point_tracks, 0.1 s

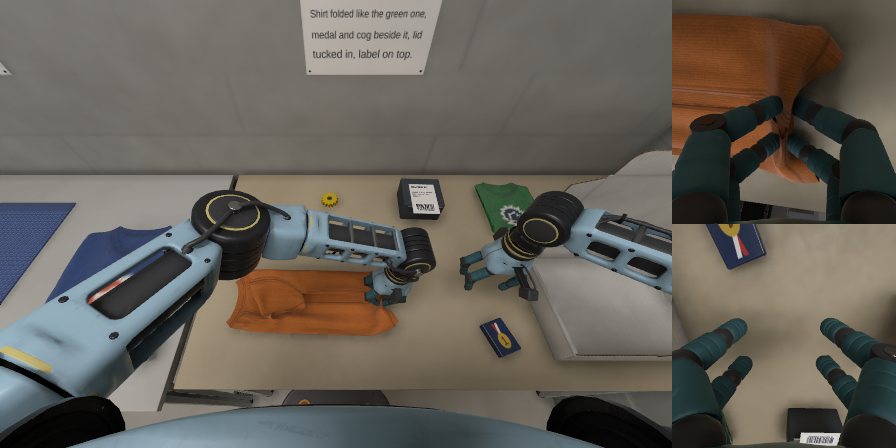R 328 120 582, 0 58 81, -100 0 0, 58, tips 19 -37 131, 19 37 131, -19 37 131, -19 -37 131. L 110 175 646, -13 57 81, 99 7 11, 2, tips 18 11 129, 19 -8 128, -19 -10 129, -19 8 128. Base. Head 0 54. Camera 670, 0 -58 -81
0: (512.4, 250.4, 0.484)
1: (500.3, 277.2, 0.581)
2: (465.0, 277.1, 0.582)
3: (0.019, -0.037, 0.131)
4: (0.019, 0.037, 0.131)
5: (-0.019, 0.037, 0.131)
6: (-0.019, -0.037, 0.131)
10: (394.6, 274.0, 0.548)
11: (383.7, 294.3, 0.647)
12: (375.0, 293.9, 0.644)
13: (0.018, 0.011, 0.129)
14: (0.019, -0.008, 0.128)
15: (-0.019, -0.010, 0.129)
16: (-0.019, 0.008, 0.128)
base: (0.000, 0.000, 0.000)
head: (0.000, 0.949)

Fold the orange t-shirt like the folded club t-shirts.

0: (512.2, 250.4, 0.484)
1: (500.2, 277.3, 0.582)
2: (464.9, 277.2, 0.582)
5: (-0.019, 0.038, 0.131)
10: (392.0, 269.4, 0.533)
11: (382.2, 291.4, 0.631)
12: (374.0, 291.0, 0.629)
13: (0.018, -0.009, 0.119)
14: (0.019, 0.019, 0.110)
15: (-0.019, 0.019, 0.110)
16: (-0.019, -0.020, 0.110)
